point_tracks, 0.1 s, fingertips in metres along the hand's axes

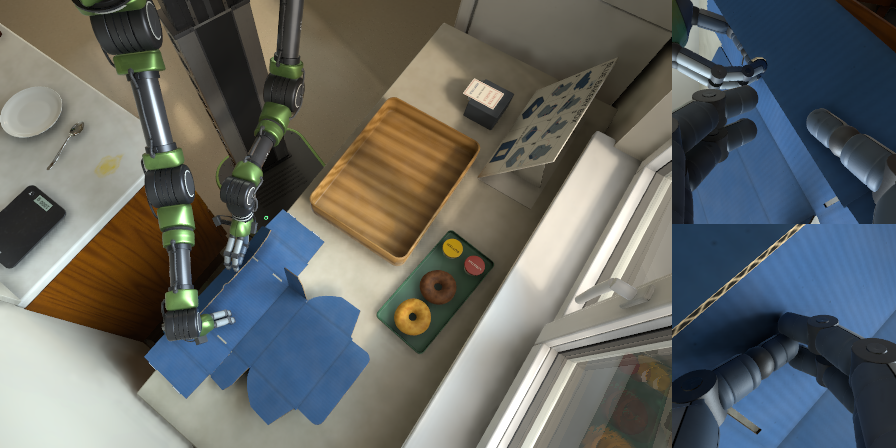R -320 280 1305, 47 2 88, 78 -47 -40, 0, tips 0 0 142, 12 5 147, -12 9 146. L -290 113 1303, -20 95 25, 17 -22 96, 31, tips 0 23 145, 12 -24 147, -12 -24 147. Base. Camera 2120, -3 -37 -93
0: (194.8, 326.4, 1.199)
1: (223.1, 320.2, 1.309)
2: (227.8, 317.6, 1.300)
3 thumb: (0.000, 0.000, 0.142)
4 index: (0.012, 0.005, 0.147)
5 middle: (-0.012, 0.009, 0.146)
10: (241.4, 222.7, 1.273)
11: (238.6, 259.2, 1.327)
12: (231.9, 264.4, 1.279)
13 thumb: (0.000, 0.023, 0.145)
14 index: (0.012, -0.024, 0.147)
15 middle: (-0.012, -0.024, 0.147)
base: (0.000, 0.000, 0.000)

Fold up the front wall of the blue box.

0: (196.9, 325.7, 1.211)
1: (224.2, 318.8, 1.322)
2: (228.9, 316.2, 1.314)
3 thumb: (0.000, -0.002, 0.143)
4 index: (0.012, 0.001, 0.145)
5 middle: (-0.012, 0.000, 0.145)
10: (240.4, 221.3, 1.276)
11: (237.9, 258.0, 1.329)
12: (230.9, 263.2, 1.278)
13 thumb: (0.000, 0.027, 0.145)
14 index: (0.012, -0.025, 0.147)
15 middle: (-0.012, -0.025, 0.147)
